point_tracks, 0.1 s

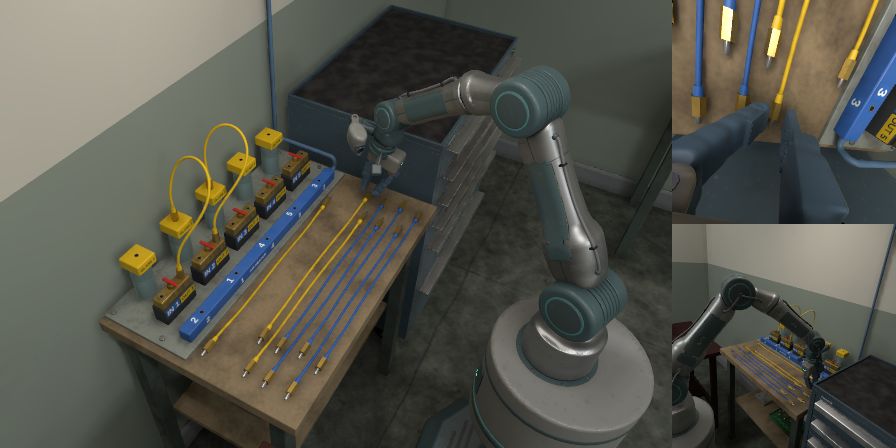R 83 -101 1545, -22 61 76, -85 -51 16, 19. Base. Camera 1051, 3 -71 -70
0: (379.0, 152.8, 1.454)
1: (372.7, 188.5, 1.542)
2: (359.9, 181.0, 1.549)
base: (0.000, 0.000, 0.000)

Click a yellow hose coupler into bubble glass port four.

0: (376.3, 162.1, 1.466)
1: (369.8, 196.7, 1.555)
2: (357.9, 189.7, 1.561)
